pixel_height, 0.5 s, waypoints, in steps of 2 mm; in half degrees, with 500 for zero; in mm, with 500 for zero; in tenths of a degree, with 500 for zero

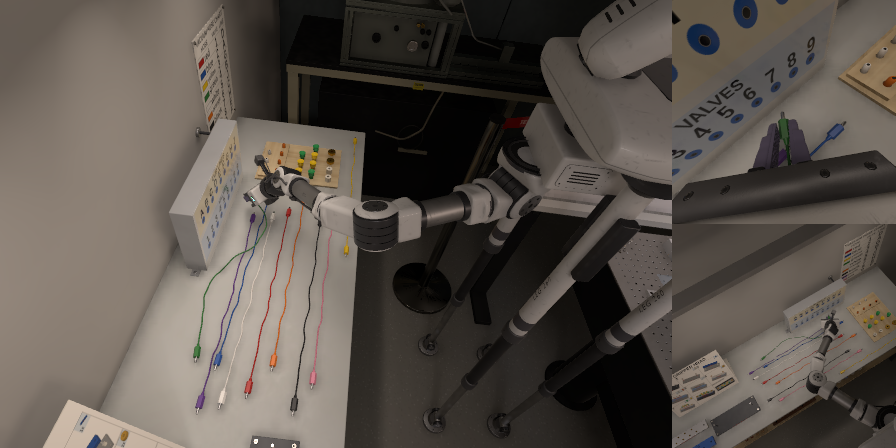R -196 885 903, -56 72 41, 59 0 81, 15. Base. Camera 1760, 6 74 67, 100 -9 0

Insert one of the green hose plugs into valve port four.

R246207443500449500486 B500500500
